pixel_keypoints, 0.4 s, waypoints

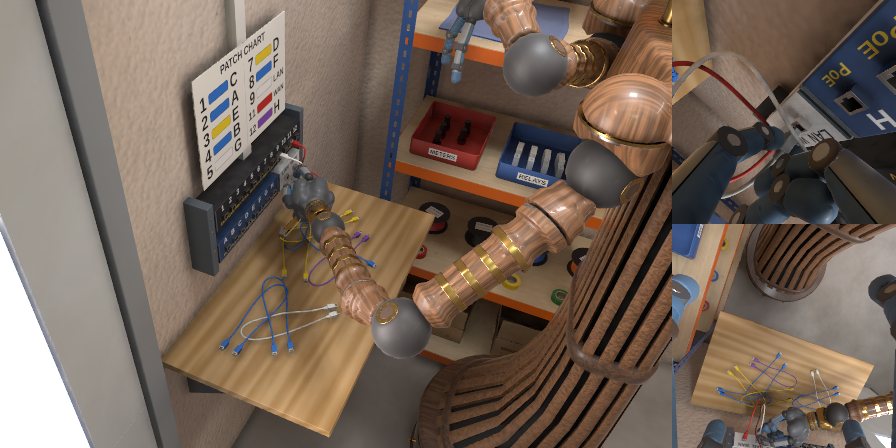R 349 -378 1455, 8 87 49, -71 40 -58, 195, tips 0 -110 179, 109 0 179, 0 109 179, -109 0 179. L -106 -121 1698, -31 -47 83, -95 11 -29, 0, tips 0 -21 146, 13 0 180, 0 25 104, -13 0 179. Base. Camera 1254, 5 -75 -66

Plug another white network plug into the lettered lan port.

R648182501670244500619278500t500500500i500500500m500500500r500500500 L471456497456433500463431499t500495493i484500491m500501508r515500492 B500500500
